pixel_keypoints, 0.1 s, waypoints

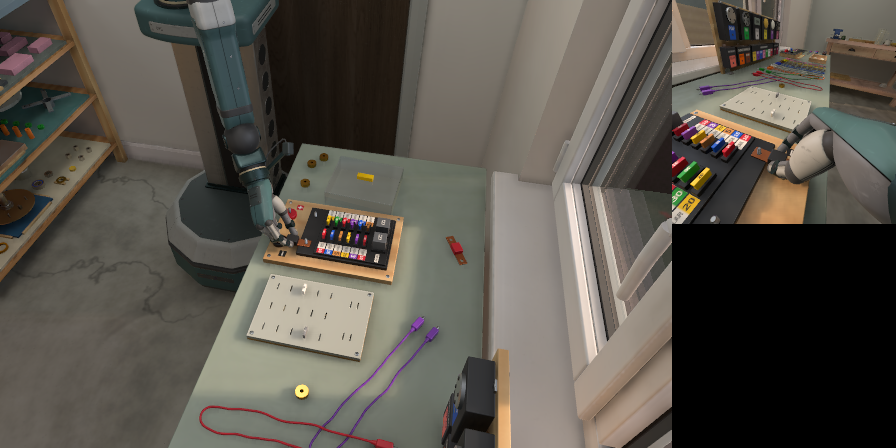R -99 28 1061, 55 65 53, -22 72 -65, 7, tips 16 32 125, 15 63 125, 7 44 65. Base. Camera 1533, -1 -68 -73

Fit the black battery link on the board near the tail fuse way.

R419463501456509502452526498t500496500i500504500m500500500 B499500500
